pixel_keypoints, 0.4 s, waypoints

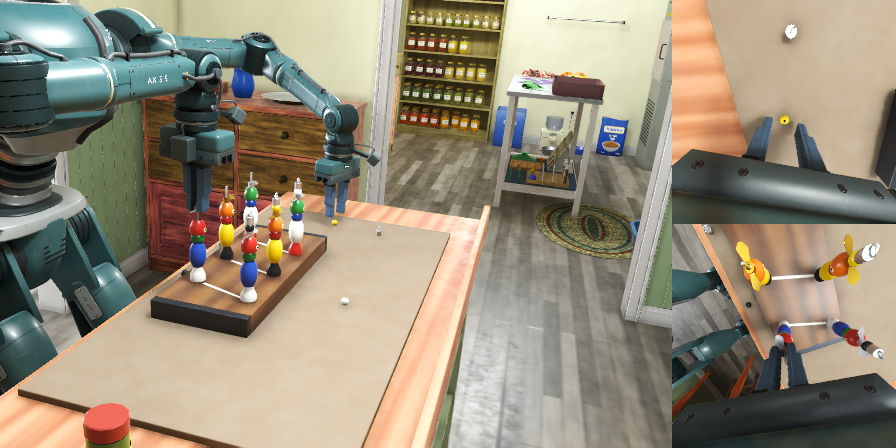R -222 -34 1048, -6 94 33, 91 19 -38, 10. L -2 -33 1488, -6 94 33, -60 23 -77, 32. Base. Camera 508, 6 -94 -33

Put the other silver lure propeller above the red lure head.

R361368504349474507374482500 L502414504491494504505486504 B500500500
